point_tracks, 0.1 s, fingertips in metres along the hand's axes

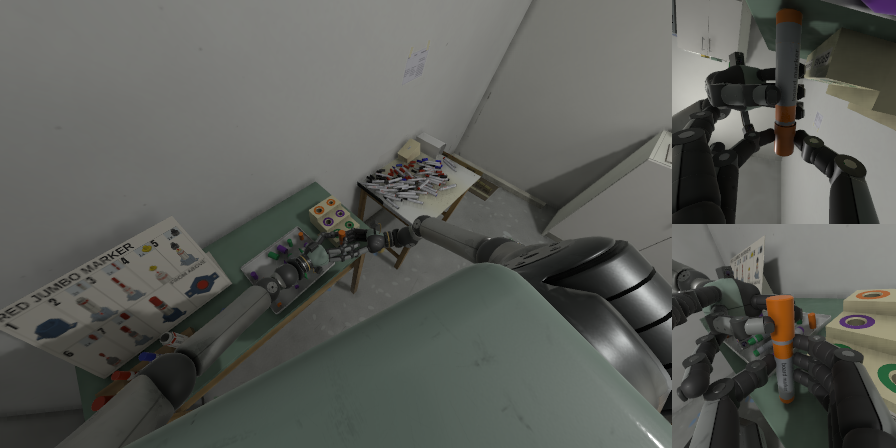R 33 78 847, -98 13 12, -1 -71 70, 15, tips 0 -17 143, 23 16 146, 0 16 146, -23 16 146. L 16 48 810, 75 -50 44, -66 -51 54, 17, tips 0 19 144, 23 -78 145, 0 -16 146, -23 -78 145. Base. Camera 806, 0 -57 -82
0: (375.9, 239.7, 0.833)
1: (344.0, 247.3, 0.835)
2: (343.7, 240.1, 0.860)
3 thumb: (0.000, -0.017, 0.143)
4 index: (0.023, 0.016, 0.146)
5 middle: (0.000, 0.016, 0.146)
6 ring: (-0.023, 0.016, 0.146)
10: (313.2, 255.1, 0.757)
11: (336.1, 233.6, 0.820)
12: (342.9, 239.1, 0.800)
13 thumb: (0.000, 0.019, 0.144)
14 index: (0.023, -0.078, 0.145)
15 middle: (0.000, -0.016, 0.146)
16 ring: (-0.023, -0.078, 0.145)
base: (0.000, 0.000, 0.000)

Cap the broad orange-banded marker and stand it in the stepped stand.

0: (375.7, 239.7, 0.833)
1: (343.8, 245.7, 0.841)
2: (343.6, 241.5, 0.855)
3 thumb: (0.000, 0.008, 0.131)
4 index: (0.023, 0.001, 0.140)
5 middle: (0.000, 0.002, 0.140)
6 ring: (-0.023, 0.000, 0.140)
10: (313.2, 257.8, 0.764)
11: (337.3, 237.7, 0.824)
12: (341.3, 241.0, 0.812)
13 thumb: (0.000, -0.008, 0.131)
15 middle: (0.000, 0.023, 0.123)
